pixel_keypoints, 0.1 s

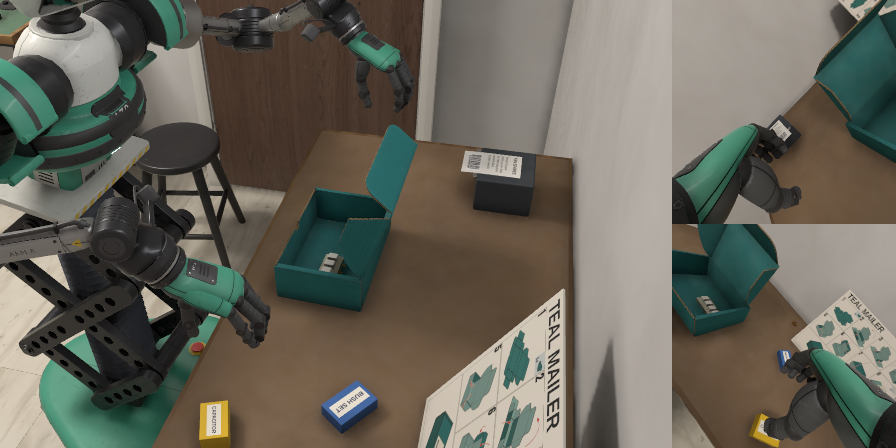R -154 142 960, 1 78 63, 100 -5 5, 68, tips 15 5 124, 21 88 126, 4 88 125, -13 89 122, -27 89 109. L 92 -237 1367, 14 82 56, -86 -19 48, 50, tips 15 -14 125, 21 -80 125, 4 -80 125, -13 -80 122, -27 -82 109. Base. Camera 861, -2 -78 -63

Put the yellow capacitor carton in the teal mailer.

R363599471340699471409689475t500500500i500500500m500500500r500500500l500502499 L539231500529316501563321499t500500499i500500500m500500500r500500500l499500500 B500500500
